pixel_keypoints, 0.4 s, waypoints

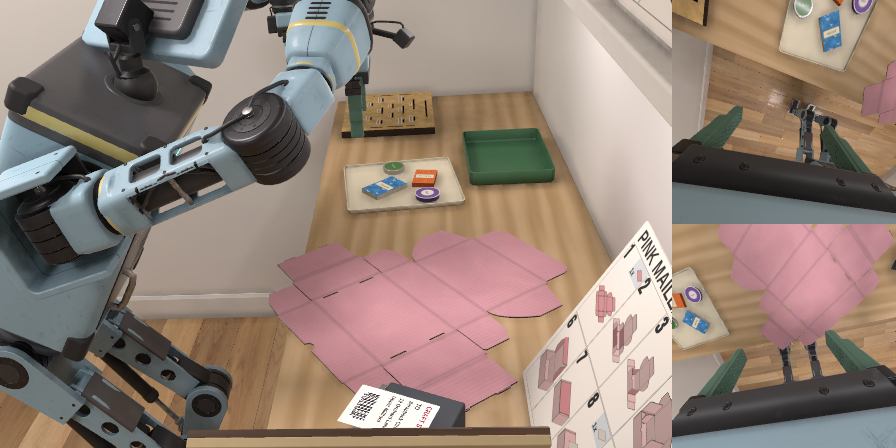R 38 -181 1242, 9 87 48, -7 49 -87, 110. L -100 -361 1684, 8 93 37, 6 36 -93, 110. Base. Camera 764, -8 -87 -48

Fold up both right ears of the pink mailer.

R516234500 L476240505484323492475319495 B500500500
